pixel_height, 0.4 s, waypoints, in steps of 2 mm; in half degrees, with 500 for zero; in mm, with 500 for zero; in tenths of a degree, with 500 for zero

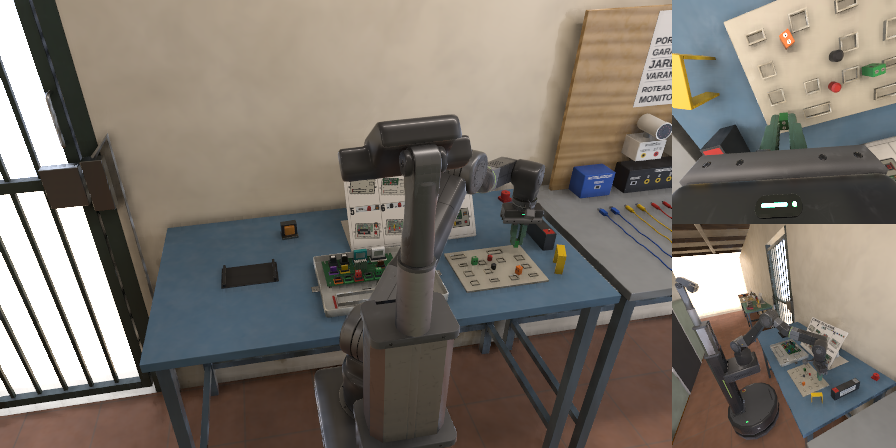R 524 893 1318, -1 100 0, -100 -1 4, 12. Base. Camera 1771, -2 53 85, 100 3 0

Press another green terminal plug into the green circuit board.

R475239452499539500488 B500500500
